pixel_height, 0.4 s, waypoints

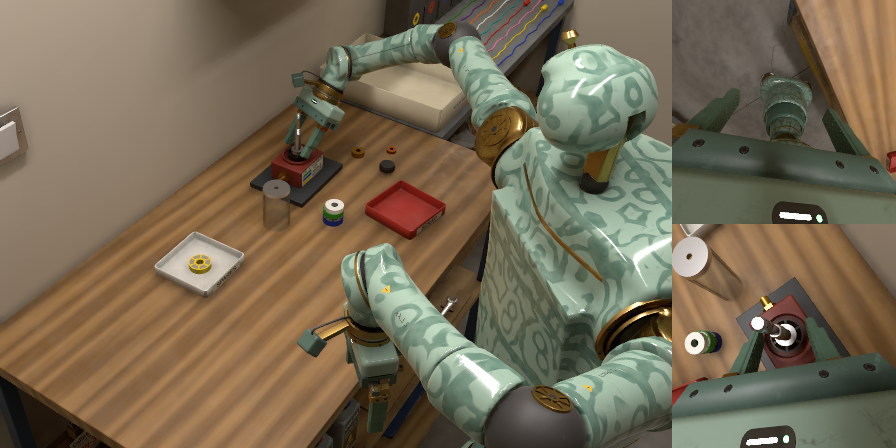R -39 1027 1483, -46 81 -36, -60 1 80, 55. L 78 882 695, 0 100 0, -22 0 98, 110. Base. Camera 1118, 3 64 76, 100 -4 0

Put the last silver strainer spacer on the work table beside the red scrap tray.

R297145090500500500460 L363388237 B500500500
